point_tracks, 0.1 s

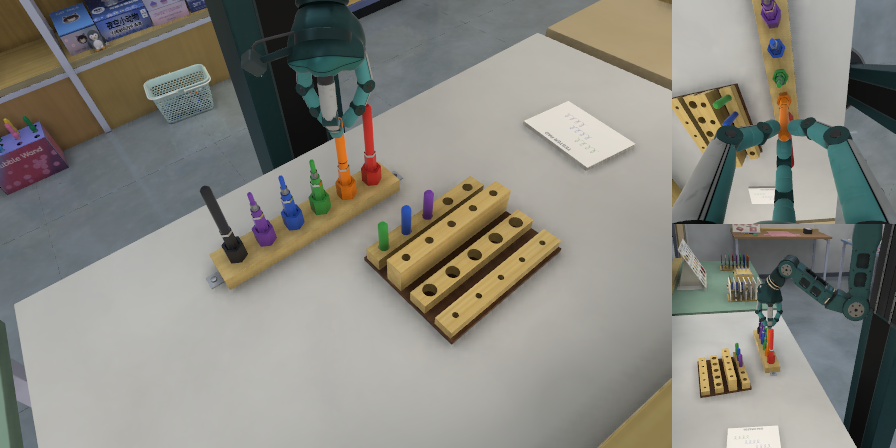R 2 -141 606, 11 63 76, 8 -77 63, 12, tips 0 -14 152, 12 7 151, -13 7 152. Camera 546, -11 -63 -77
0: (324.7, 36.8, 0.514)
1: (335.2, 127.7, 0.596)
2: (337.1, 113.2, 0.616)
3: (0.000, -0.014, 0.152)
4: (0.012, 0.007, 0.151)
5: (-0.013, 0.007, 0.152)

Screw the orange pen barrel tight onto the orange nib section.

0: (324.6, 37.0, 0.514)
1: (333.3, 125.0, 0.600)
2: (338.8, 116.1, 0.612)
3: (0.000, -0.009, 0.150)
4: (0.006, 0.003, 0.149)
5: (-0.006, 0.003, 0.149)
